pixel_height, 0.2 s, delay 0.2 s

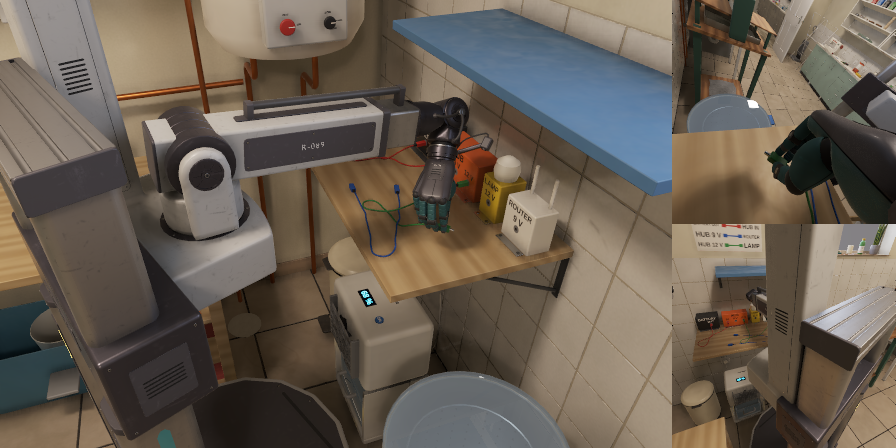R 216 649 899, 12 99 -7, -44 -1 -90, 7, tips 15 37 121, 21 60 122, 5 60 122, -13 57 119, -28 58 108. Base. Camera 722, -1 58 81, 100 2 0

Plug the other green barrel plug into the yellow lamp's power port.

R442210077500445500493t504525487i499484494m500490496r500498500l500499500 B500500500
